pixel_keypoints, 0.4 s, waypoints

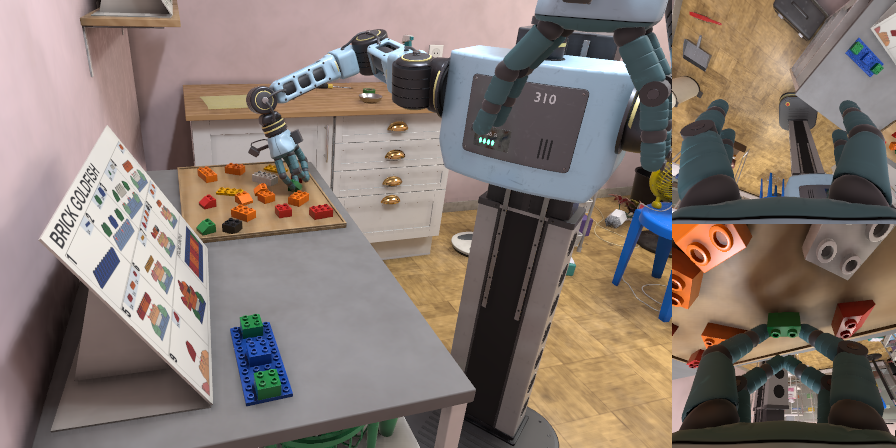R -94 -113 1273, 40 85 35, 14 -44 89, 25, tips 19 -20 130, 19 21 131, -19 5 125, -19 -6 126. L 193 -78 409, -4 89 45, -80 -30 52, 112, tips 19 66 131, 19 -66 131, -19 -66 131, -19 66 131. Base. Camera 511, 4 -89 -45

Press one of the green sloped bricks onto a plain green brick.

R441350420459422423464417414t500521492i500468484m500486492r500515491 L771129500653338500819385500 B500500500
